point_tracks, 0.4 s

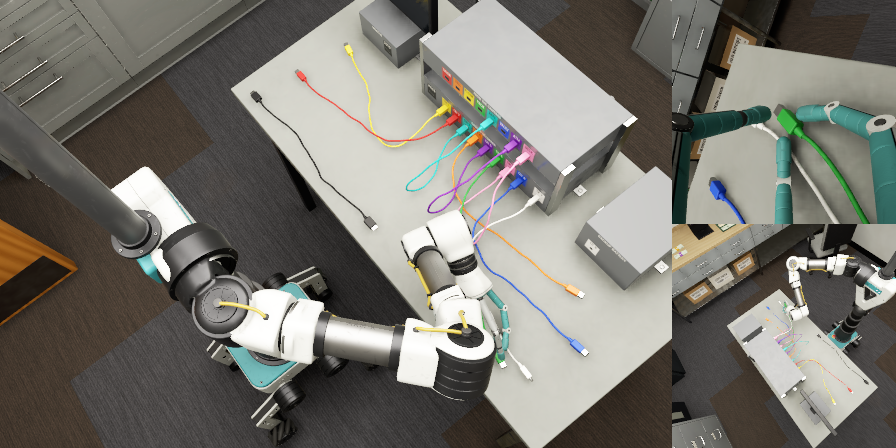R 351 276 1362, 39 89 22, -10 -20 98, 28, tips 0 -21 199, 18 10 200, -18 10 200. Base. Camera 1428, -15 -36 -92
0: (477.4, 302.2, 1.336)
1: (500.3, 354.5, 1.338)
2: (492.6, 345.7, 1.385)
3: (0.000, -0.021, 0.199)
4: (0.018, 0.010, 0.200)
5: (-0.018, 0.010, 0.200)
base: (0.000, 0.000, 0.000)

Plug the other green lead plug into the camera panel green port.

0: (478.6, 305.9, 1.341)
1: (500.7, 357.0, 1.348)
2: (494.5, 349.8, 1.386)
3: (0.000, -0.015, 0.200)
4: (0.015, 0.008, 0.199)
5: (-0.016, 0.009, 0.200)
